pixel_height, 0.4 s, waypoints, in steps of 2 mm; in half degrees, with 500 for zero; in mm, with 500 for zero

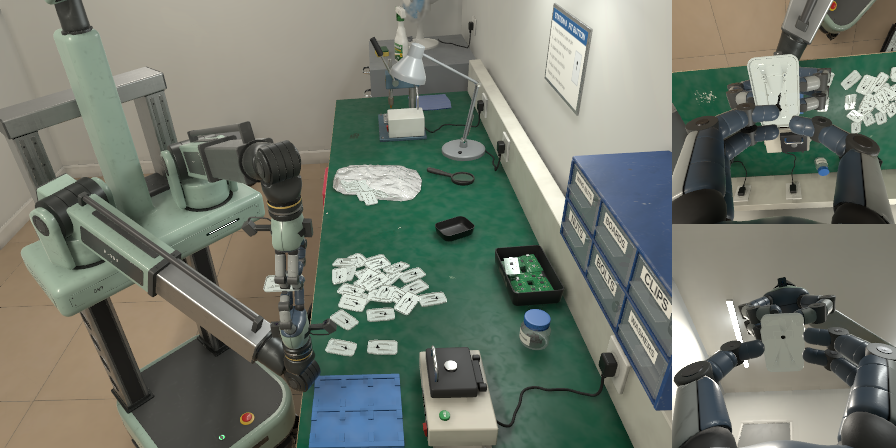R -148 638 796, 0 -100 0, 4 0 100, 38, tips 0 -28 130, 12 26 131, -12 26 131. L -128 634 800, 0 100 0, 18 0 98, 9, tips 0 14 129, 12 -13 130, -12 -12 130. Camera 1738, -5 54 84, 100 9 0

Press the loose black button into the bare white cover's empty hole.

R285282550500500500485t500512494i500490496m500492497 L296278552500500500501t500499500i500500500m500500500
